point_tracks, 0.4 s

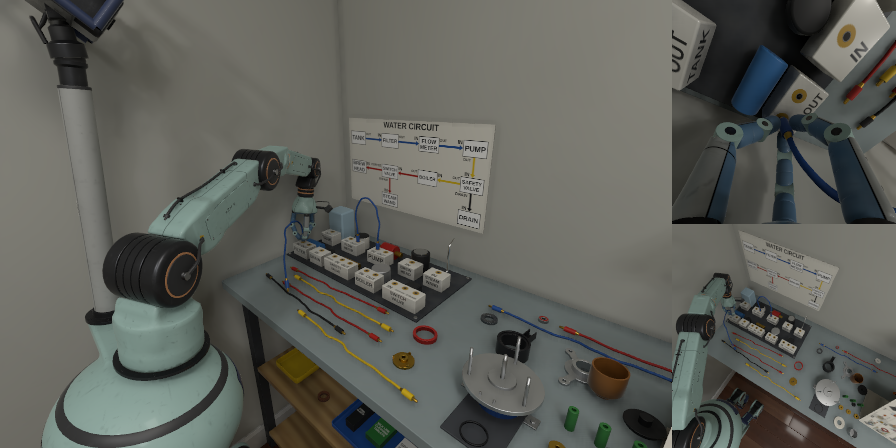R -123 45 1292, -9 97 23, -67 11 -73, 10, tips 0 -13 146, 13 8 147, -9 6 146. Base. Camera 590, -5 -93 -38
0: (303.9, 203.1, 1.264)
1: (304.6, 234.6, 1.303)
2: (298.6, 235.8, 1.281)
3: (0.000, -0.013, 0.146)
4: (0.013, 0.008, 0.147)
5: (-0.009, 0.006, 0.146)
base: (0.000, 0.000, 0.000)

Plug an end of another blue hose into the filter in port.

0: (304.0, 203.2, 1.264)
1: (305.1, 234.6, 1.304)
2: (298.2, 235.9, 1.279)
3: (0.000, -0.015, 0.146)
4: (0.014, 0.009, 0.147)
5: (-0.011, 0.008, 0.145)
